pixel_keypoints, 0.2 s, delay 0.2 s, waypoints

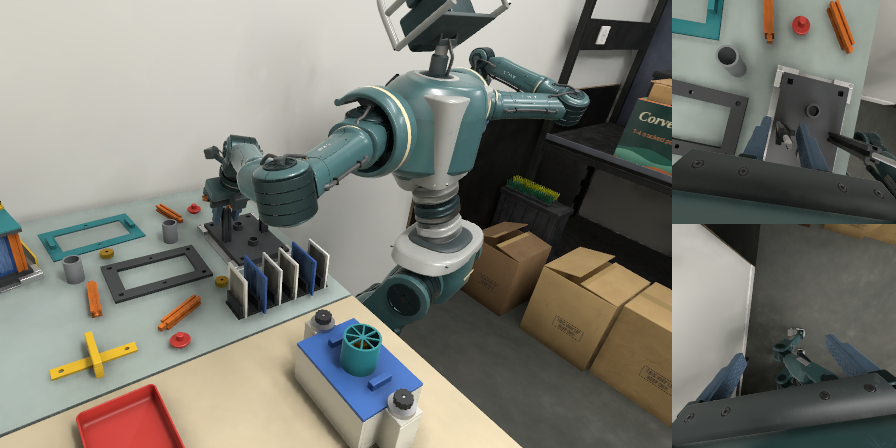R 427 -331 1477, -10 86 49, 88 31 -35, 110. L -258 -16 1047, -33 62 71, 80 -22 56, 36. Base. Camera 613, 11 -86 -49

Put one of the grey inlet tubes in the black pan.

R636295500 L398427492401476493378484493 B499500500
